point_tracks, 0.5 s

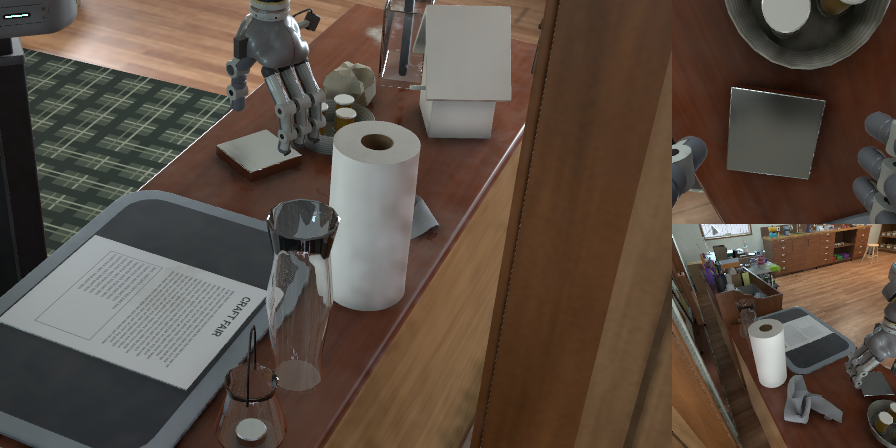R -107 -169 1722, -5 83 56, 69 44 -58, 126, tips 0 -76 176, 30 73 178, 0 73 178, -30 74 178. Camera 916, 5 -83 -56
0: (268.4, 46.2, 1.655)
1: (238.1, 98.7, 1.765)
2: (298.0, 133.8, 1.680)
3: (0.000, -0.076, 0.176)
4: (0.030, 0.073, 0.178)
5: (0.000, 0.073, 0.178)
6: (-0.030, 0.074, 0.178)

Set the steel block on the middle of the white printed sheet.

0: (266.0, 43.6, 1.663)
1: (238.4, 95.2, 1.775)
2: (293.1, 131.9, 1.685)
